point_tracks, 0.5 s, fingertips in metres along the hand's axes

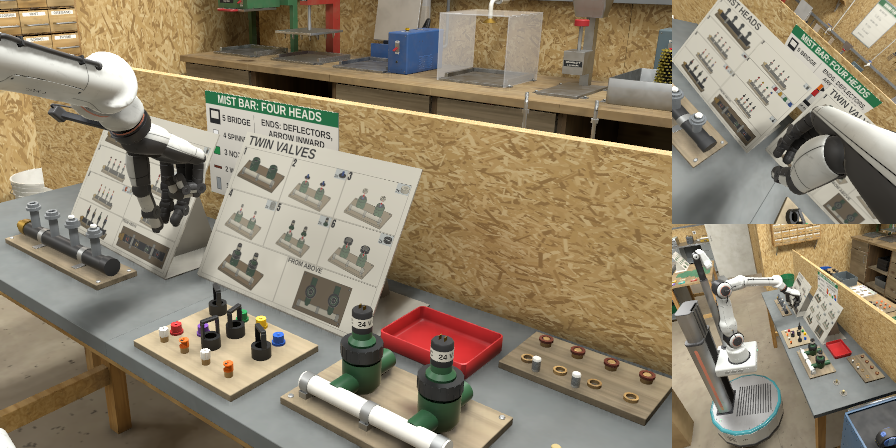R -307 -12 1255, 0 93 37, 44 -33 84, 13, tips 21 49 177, 34 84 178, 9 84 178, -14 57 94, -31 56 84. Base. Camera 581, 0 -94 -35
0: (156.2, 151.2, 1.210)
1: (156.4, 219.4, 1.241)
2: (168.4, 213.3, 1.269)
3 thumb: (0.021, 0.049, 0.177)
4 index: (0.034, 0.084, 0.178)
5 middle: (0.009, 0.084, 0.178)
6 ring: (-0.014, 0.057, 0.094)
7 little: (-0.031, 0.056, 0.084)
base: (0.000, 0.000, 0.000)

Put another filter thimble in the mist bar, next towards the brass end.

0: (213.2, 161.4, 1.153)
1: (211.4, 232.6, 1.184)
2: (225.2, 226.6, 1.209)
4 index: (0.034, 0.085, 0.178)
6 ring: (-0.014, 0.058, 0.093)
